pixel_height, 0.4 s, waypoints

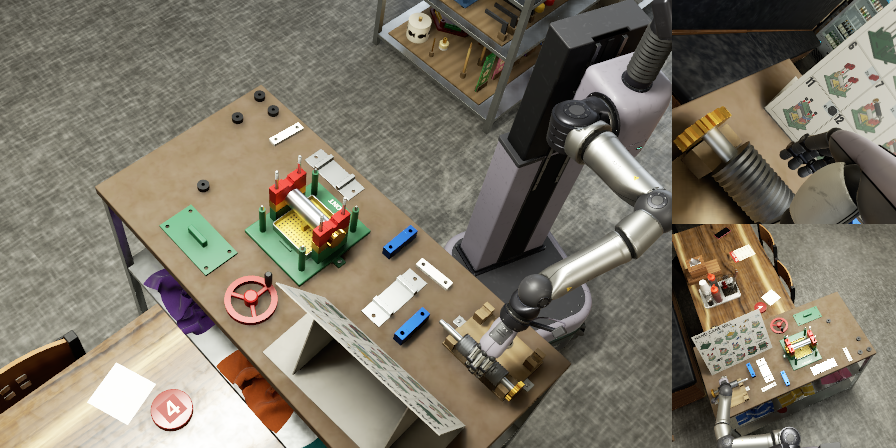R 425 1588 695, 0 100 0, -74 0 -68, 70, tips 12 -2 104, 18 81 105, 3 80 105, -11 81 102. Base. Camera 1646, 5 84 54, 100 -6 0

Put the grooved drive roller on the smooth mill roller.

R485366022500500500499t500500500i500500500m500500500r500500500
